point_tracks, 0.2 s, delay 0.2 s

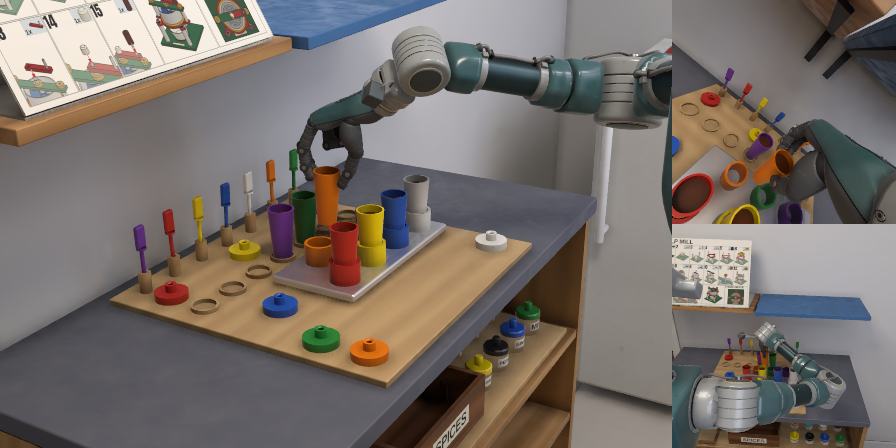R -12 -71 1401, -13 88 45, -88 -31 35, 32, tips 15 23 124, 24 70 125, 6 70 125, -10 43 56, -22 42 51. Base. Camera 613, -2 -92 -38
0: (337.7, 95.5, 1.347)
1: (342.4, 179.3, 1.391)
2: (310.8, 168.7, 1.410)
3: (0.015, 0.023, 0.124)
4: (0.024, 0.070, 0.125)
5: (0.006, 0.070, 0.125)
6: (-0.010, 0.043, 0.056)
7: (-0.022, 0.042, 0.051)
base: (0.000, 0.000, 0.000)

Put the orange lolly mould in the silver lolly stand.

0: (326.8, 107.5, 1.315)
1: (328.4, 191.4, 1.361)
2: (305.3, 183.8, 1.375)
3: (0.016, 0.038, 0.121)
4: (0.023, 0.062, 0.123)
5: (0.006, 0.063, 0.123)
6: (-0.011, 0.043, 0.055)
7: (-0.021, 0.042, 0.051)
